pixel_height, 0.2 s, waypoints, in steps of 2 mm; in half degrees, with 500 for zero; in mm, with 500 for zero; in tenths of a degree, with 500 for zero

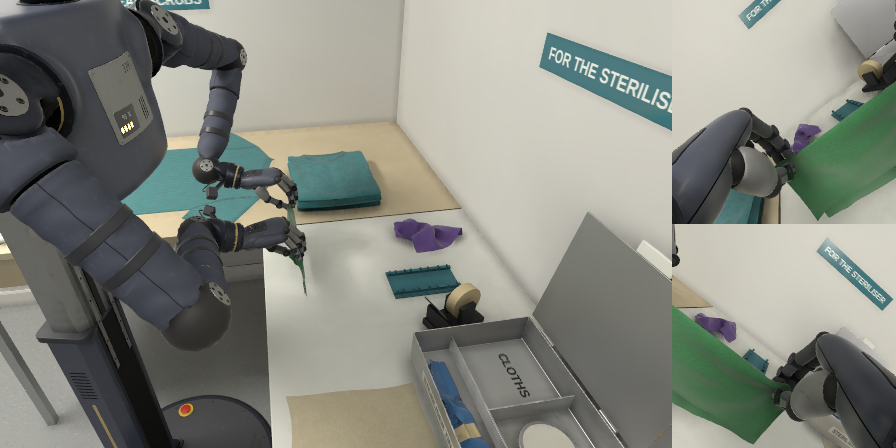R -97 602 791, 55 82 17, 78 -58 25, 0, tips 16 39 124, 21 53 126, 4 52 125, -13 47 122, -27 50 110. L -130 603 989, 58 82 2, -82 58 -2, 1, tips 15 -41 122, 21 -56 124, 4 -57 124, -13 -53 122, -28 -55 109. Base. Camera 1611, -1 56 83, 100 1 0

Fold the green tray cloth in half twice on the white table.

R291253503497500509500t501506498i500496498m500498499r500500500l500501500 L284207502499500509499t500498499i500501499m500500500r500500500l500500500 B500500500
